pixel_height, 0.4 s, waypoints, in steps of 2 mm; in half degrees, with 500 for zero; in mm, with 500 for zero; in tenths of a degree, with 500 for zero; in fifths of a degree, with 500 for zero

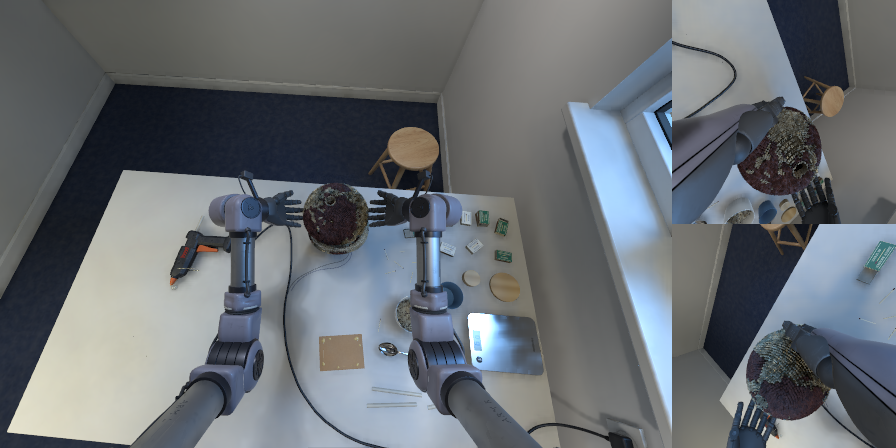R 73 673 340, -97 12 20, 17 94 29, 29, tips 55 104 75, 30 143 97, 5 153 102, -20 145 97, -44 121 88. L -75 673 340, 97 12 20, 18 -94 -29, 29, tips 55 -104 74, 30 -143 97, 5 -153 103, -20 -144 98, -44 -122 85. Base. Head 0 68. Camera 1697, 0 93 37, 100 0 0

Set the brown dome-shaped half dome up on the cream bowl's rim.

R358203509500499508485t500501500i500500500m500489511r502484515l500500499 L314203509500501491485t500500500i500500500m500508508r502516514l500500501 B500500500
